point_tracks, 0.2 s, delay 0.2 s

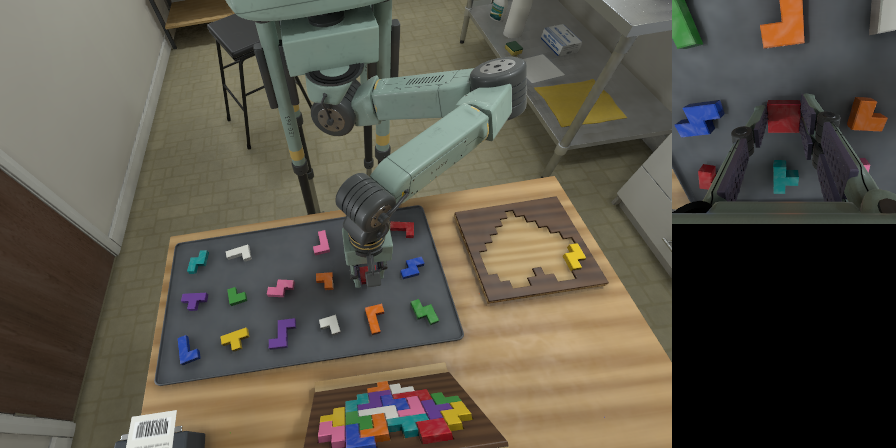R 68 103 736, 10 55 83, -99 13 3, 35. Base. Camera 704, -10 -55 -83
0: (366.2, 243.3, 0.637)
1: (380.6, 270.5, 0.736)
2: (354.5, 273.7, 0.737)
base: (0.000, 0.000, 0.000)

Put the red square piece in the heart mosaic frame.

0: (366.1, 241.6, 0.632)
1: (378.4, 269.5, 0.731)
2: (356.5, 272.2, 0.732)
